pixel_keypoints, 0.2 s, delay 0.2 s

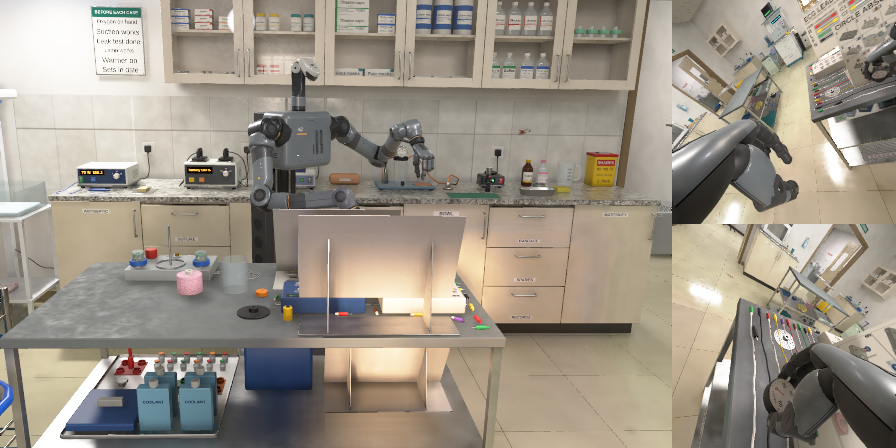R 120 98 2081, -1 97 24, 84 14 -52, 42, tips 16 17 123, 26 76 124, 6 75 125, -13 42 57. L 369 -211 2420, -1 97 24, -49 -21 85, 12, tips 17 -27 123, 25 -66 125, 6 -44 75, -13 -40 67. Base. Camera 656, 2 -97 -24

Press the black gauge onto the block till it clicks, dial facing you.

R510472491503518490514521493t502520496i499490498m500490497r500499501 L585384500581425502587426498t500500500i500500500m500500500r500500499 B500500500
